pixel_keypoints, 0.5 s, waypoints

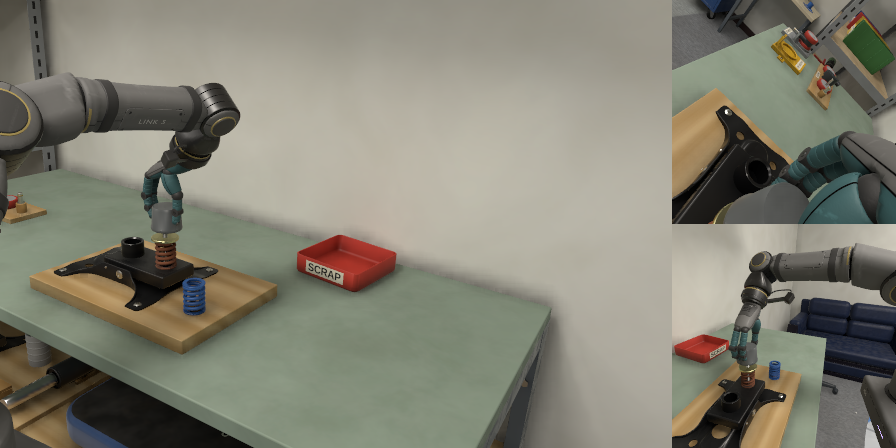R -288 -16 986, -7 94 34, -81 -25 53, 39, tips 12 11 104, 19 63 105, 3 63 106. Base. Camera 493, 7 -94 -34

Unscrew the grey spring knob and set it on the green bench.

R360374500361485496360473504t503529493i499480495m500488497 B500500500
